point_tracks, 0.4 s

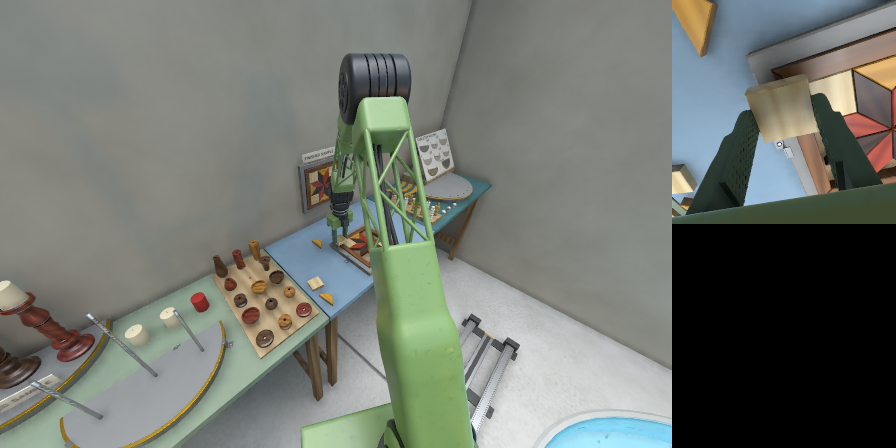R 17 69 1032, 0 82 58, 79 -36 50, 48. Base. Head -12 36. Camera 721, 0 -81 -58
0: (339.0, 216.3, 0.962)
1: (332.9, 240.9, 1.015)
2: (344.4, 235.1, 1.049)
base: (0.000, 0.000, 0.000)
head: (-0.212, 0.622)

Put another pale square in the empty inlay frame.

0: (357.0, 209.7, 1.011)
1: (351.2, 233.3, 1.065)
2: (360.2, 228.3, 1.097)
head: (-0.210, 0.622)
